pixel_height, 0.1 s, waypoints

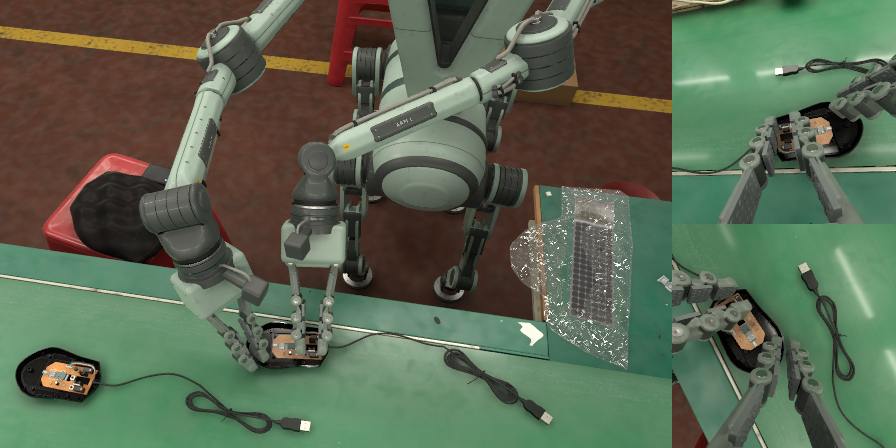R -105 725 327, 28 91 -30, -73 0 -68, 8. L -24 720 345, -2 71 -70, -100 0 3, 16. Camera 756, 1 80 60, 100 -1 0

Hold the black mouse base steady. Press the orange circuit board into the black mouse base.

R229303131500500500532 L311275121500500500524
